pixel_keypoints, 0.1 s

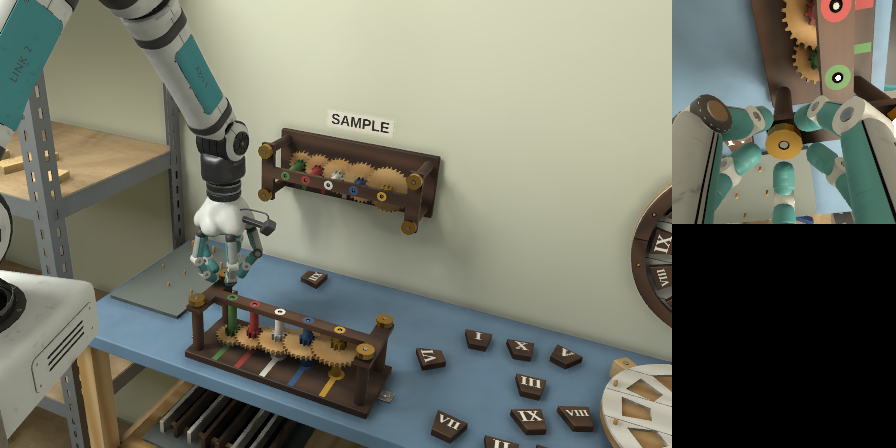R -203 86 1104, -6 90 43, -100 -2 -8, 38, tips 0 -27 147, 26 -9 147, 16 22 146, -16 22 147, -26 -8 146. Base. Camera 688, 6 -90 -43

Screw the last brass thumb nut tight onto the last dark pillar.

R388480500403564509376573491t500502500i498501500m499499500r501499500l501500500 B500500500
